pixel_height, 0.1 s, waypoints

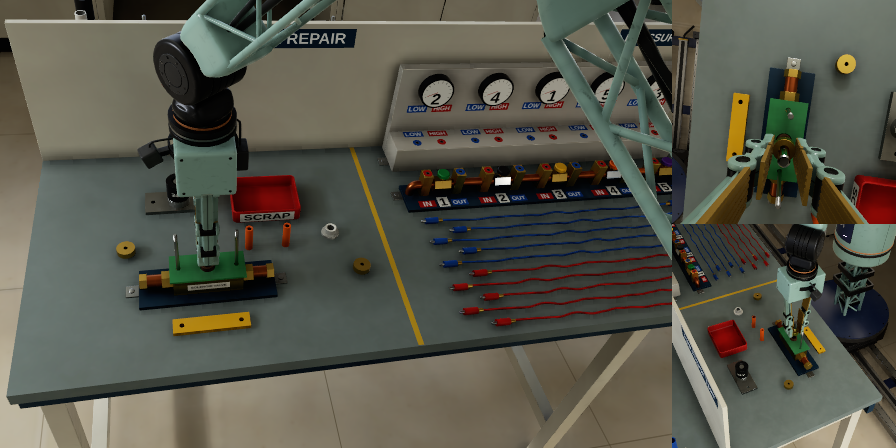R -118 771 687, 0 100 0, -21 -1 98, 28. Camera 876, 8 71 70, 99 -12 0

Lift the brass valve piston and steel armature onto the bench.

R209230137500500500472
